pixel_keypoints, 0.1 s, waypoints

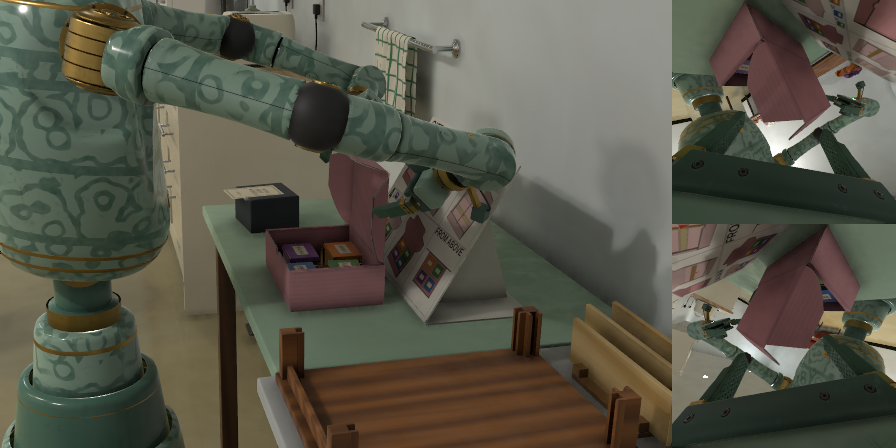R 99 -63 1560, -60 15 79, -44 76 -48, 104. L 20 -158 1857, -19 64 -74, 72 -42 -55, 104. Base. Camera 1412, 1 -95 -30

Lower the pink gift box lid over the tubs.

R605415507570397506540480506 L521327494534356493488400494 B500500500
